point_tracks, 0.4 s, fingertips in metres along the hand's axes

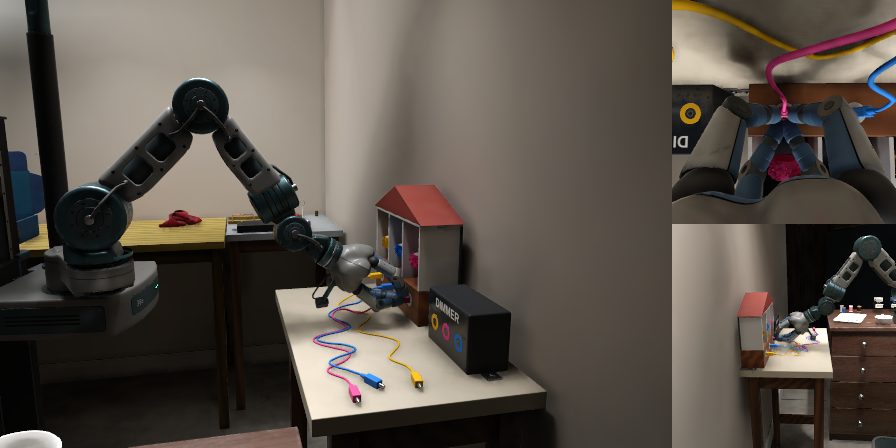R 132 145 1014, 84 49 24, 24 -72 65, 5, tips 0 -16 155, 18 0 155, 0 7 156, -9 0 157. Base. Camera 371, 0 -99 -17
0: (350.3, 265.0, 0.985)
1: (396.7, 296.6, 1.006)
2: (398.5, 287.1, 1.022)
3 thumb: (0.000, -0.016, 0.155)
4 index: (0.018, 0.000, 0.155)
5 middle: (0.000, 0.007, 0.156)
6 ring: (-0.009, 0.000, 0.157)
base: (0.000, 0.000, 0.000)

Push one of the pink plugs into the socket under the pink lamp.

0: (350.1, 264.8, 0.987)
1: (397.0, 296.3, 1.007)
2: (398.9, 284.7, 1.026)
3 thumb: (0.000, -0.020, 0.155)
4 index: (0.022, 0.000, 0.155)
5 middle: (0.000, 0.011, 0.157)
6 ring: (-0.013, 0.000, 0.157)
base: (0.000, 0.000, 0.001)
